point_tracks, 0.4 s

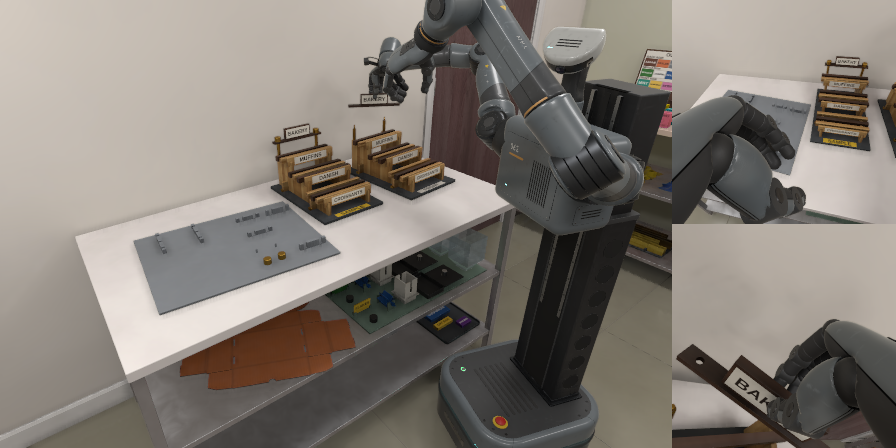R 158 -533 1810, -4 85 52, -17 -52 84, 6, tips 17 35 123, 25 58 124, 6 57 125, -13 56 121. L 170 -298 958, 32 53 79, 90 9 -42, 29, tips 17 -24 123, 26 -70 125, 6 -70 124, -15 -70 121. Base. Camera 728, -3 -88 -48
0: (376.0, 63.6, 1.748)
1: (374.2, 94.8, 1.800)
2: (372.6, 93.0, 1.821)
3: (0.017, 0.035, 0.123)
4: (0.025, 0.058, 0.124)
5: (0.006, 0.057, 0.125)
6: (-0.013, 0.056, 0.121)
10: (402.0, 39.5, 0.863)
11: (423.9, 86.2, 0.947)
12: (401.8, 87.2, 0.968)
13: (0.017, -0.024, 0.123)
14: (0.026, -0.070, 0.125)
15: (0.006, -0.070, 0.124)
16: (-0.015, -0.070, 0.121)
base: (0.000, 0.000, 0.000)

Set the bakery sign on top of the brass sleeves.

0: (375.0, 63.7, 1.745)
1: (373.1, 94.7, 1.800)
2: (371.9, 93.3, 1.817)
3: (0.020, 0.061, 0.112)
4: (0.024, 0.043, 0.118)
5: (0.006, 0.051, 0.122)
6: (-0.013, 0.052, 0.119)
10: (400.6, 40.6, 0.861)
11: (422.8, 87.2, 0.945)
12: (400.8, 88.2, 0.966)
14: (0.025, -0.069, 0.125)
16: (-0.014, -0.071, 0.121)
base: (-0.002, 0.000, 0.001)
